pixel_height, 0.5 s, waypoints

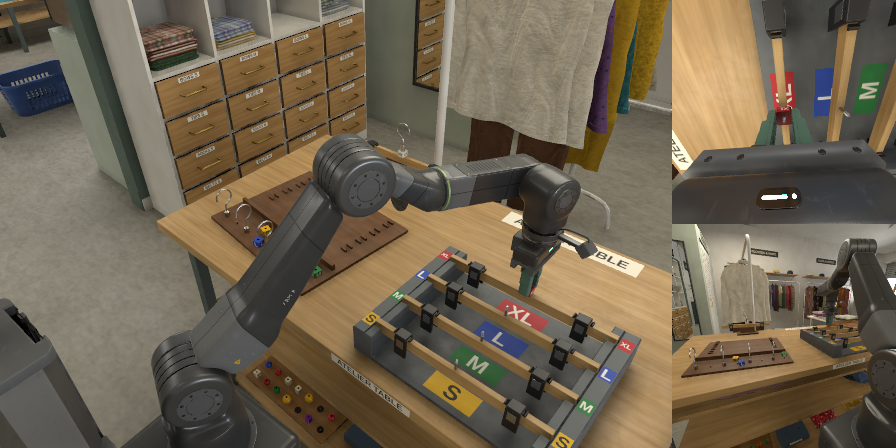R 350 735 763, 0 100 0, -70 0 -72, 21. Base. Camera 834, -3 59 80, 100 5 0

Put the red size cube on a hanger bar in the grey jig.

R528284098500500500517
